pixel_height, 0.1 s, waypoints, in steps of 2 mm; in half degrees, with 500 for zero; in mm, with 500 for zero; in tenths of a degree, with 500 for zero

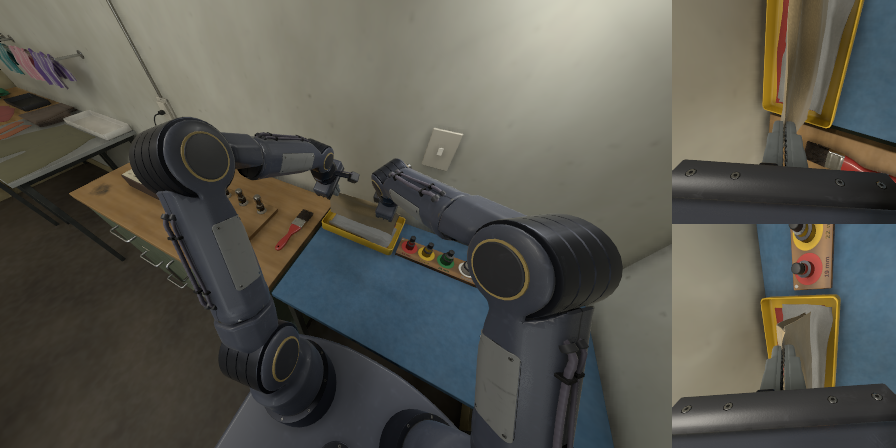R 172 506 494, 22 88 42, -41 47 -78, 2. L 0 505 584, 22 88 42, -40 48 -78, 2. Base. Camera 1539, 0 76 65, 100 0 0

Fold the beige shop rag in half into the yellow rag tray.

R391207516502500499498 L337188517503500499498 B500500500
